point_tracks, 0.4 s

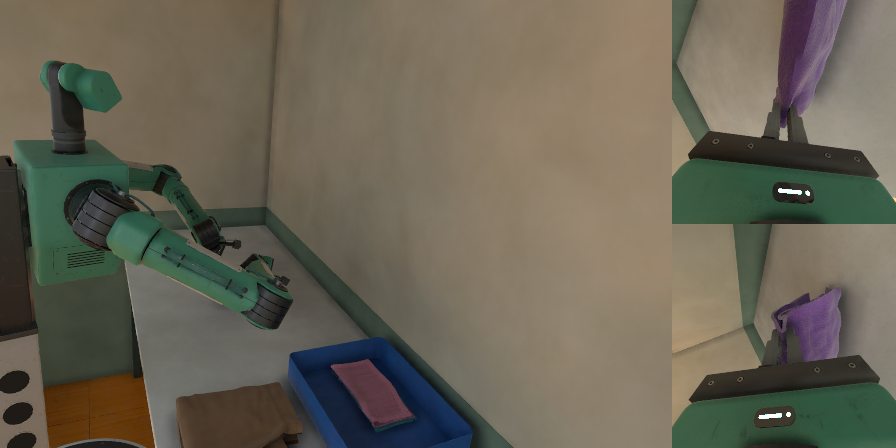R -234 186 1686, 9 24 97, -19 96 -22, 9. L -415 153 1715, 2 61 79, -23 77 -60, 11. Base. Camera 889, 11 -94 -32
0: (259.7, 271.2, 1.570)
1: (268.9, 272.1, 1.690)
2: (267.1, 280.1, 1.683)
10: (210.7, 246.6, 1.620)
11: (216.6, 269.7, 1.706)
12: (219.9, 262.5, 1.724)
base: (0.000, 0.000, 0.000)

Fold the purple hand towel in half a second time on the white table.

0: (261.6, 269.8, 1.590)
1: (271.8, 263.8, 1.709)
2: (270.7, 270.9, 1.708)
10: (214.1, 239.6, 1.638)
11: (220.7, 260.7, 1.729)
12: (223.3, 254.4, 1.744)
